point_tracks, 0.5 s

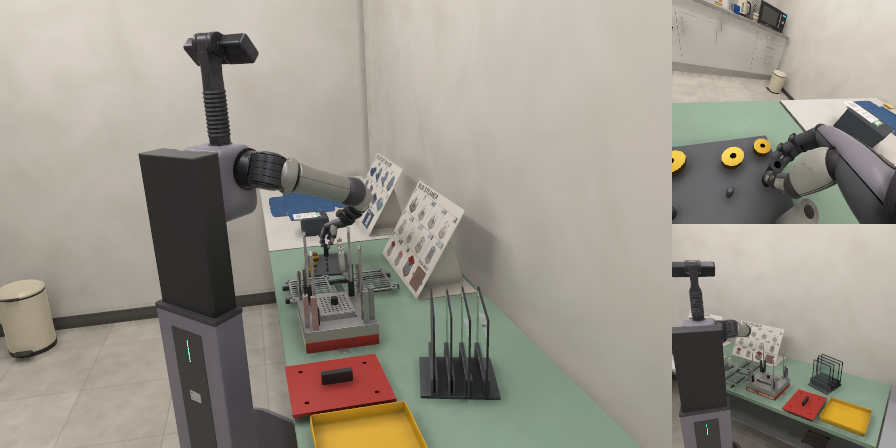R -37 78 2044, -27 96 -1, -68 -18 71, 13, tips 13 25 104, 20 50 105, 5 51 105, -8 34 55. Base. Camera 1503, -6 -95 -29
0: (333.8, 212.7, 2.046)
1: (328.0, 245.1, 2.032)
2: (322.1, 243.2, 2.056)
3: (0.013, 0.025, 0.104)
4: (0.020, 0.050, 0.105)
5: (0.005, 0.051, 0.105)
6: (-0.008, 0.034, 0.055)
base: (0.000, 0.000, 0.000)

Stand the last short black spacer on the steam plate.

0: (333.4, 205.1, 2.038)
1: (326.5, 237.2, 2.029)
2: (322.8, 236.1, 2.043)
3: (0.015, 0.044, 0.098)
4: (0.019, 0.044, 0.103)
5: (0.005, 0.043, 0.102)
6: (-0.008, 0.034, 0.052)
